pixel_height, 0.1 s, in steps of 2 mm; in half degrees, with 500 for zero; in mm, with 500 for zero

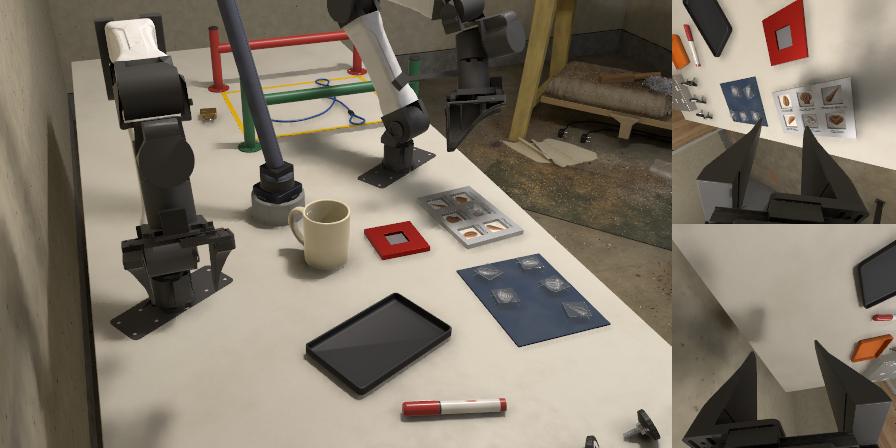R -192 553 729, 14 92 -36, 95 -2 31, 75. L 206 568 1176, 4 84 -54, 11 53 84, 53. Camera 1514, 0 53 85, 100 0 0

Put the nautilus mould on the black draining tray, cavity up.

L458147468497525474501
